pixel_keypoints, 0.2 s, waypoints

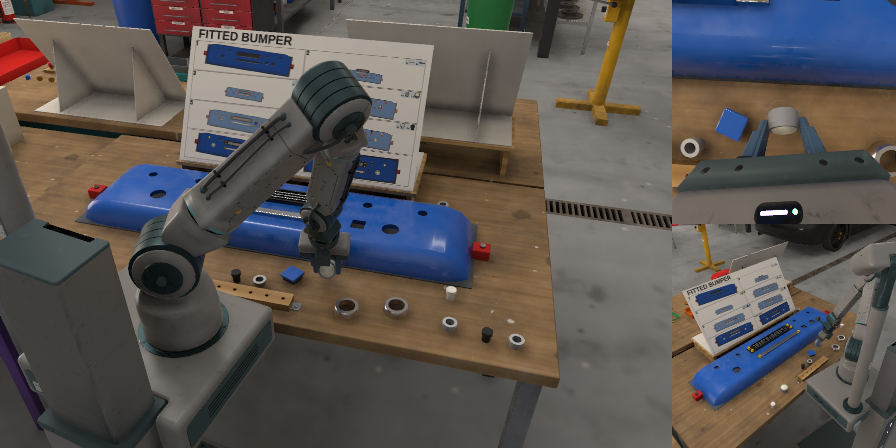R -21 104 1323, 4 59 81, 99 7 -10, 43. Base. Camera 890, 0 -82 -57

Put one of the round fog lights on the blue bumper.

R487514503479561497501564497 B500500500
